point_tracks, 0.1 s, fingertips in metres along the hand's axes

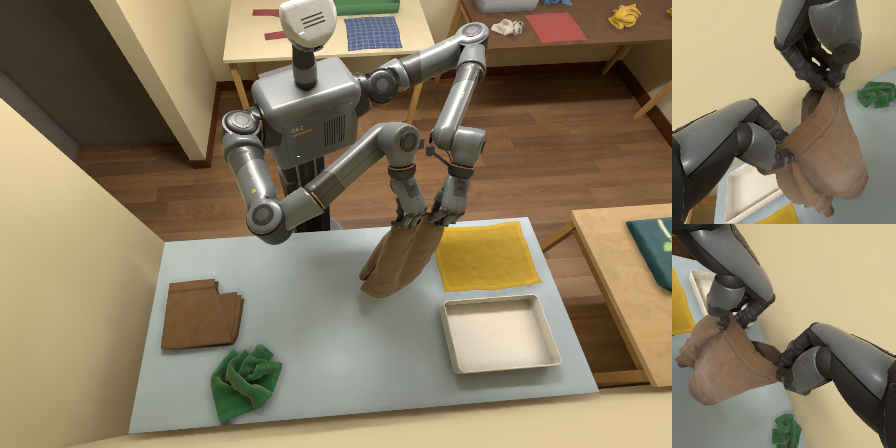R 175 -18 856, -21 51 83, 56 76 -33, 0, tips 17 44 121, 24 55 124, 6 54 123, -13 50 121. L 280 -18 913, -21 52 83, 1 -85 53, 2, tips 16 -35 124, 24 -51 125, 6 -54 126, -13 -48 121. Base. Camera 1329, 0 -47 -88
0: (419.6, 189.4, 0.756)
1: (398.1, 213.6, 0.859)
2: (402.8, 219.2, 0.853)
3 thumb: (0.017, 0.044, 0.121)
4 index: (0.024, 0.055, 0.124)
5 middle: (0.006, 0.054, 0.123)
6 ring: (-0.013, 0.050, 0.121)
10: (455.2, 191.2, 0.813)
11: (432.7, 213.4, 0.918)
12: (433.9, 219.7, 0.907)
13 thumb: (0.016, -0.035, 0.124)
14 index: (0.024, -0.051, 0.125)
15 middle: (0.006, -0.054, 0.126)
16 ring: (-0.013, -0.048, 0.121)
base: (0.000, 0.000, 0.000)

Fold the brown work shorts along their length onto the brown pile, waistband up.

0: (419.6, 188.5, 0.756)
1: (398.2, 213.2, 0.859)
2: (402.9, 218.8, 0.852)
3 thumb: (0.021, 0.068, 0.109)
4 index: (0.022, 0.037, 0.116)
5 middle: (0.006, 0.047, 0.120)
6 ring: (-0.013, 0.051, 0.121)
10: (455.4, 190.6, 0.813)
11: (432.9, 213.2, 0.918)
12: (434.0, 219.0, 0.907)
13 thumb: (0.021, -0.071, 0.107)
14 index: (0.022, -0.029, 0.114)
15 middle: (0.006, -0.040, 0.119)
base: (0.000, 0.000, 0.115)
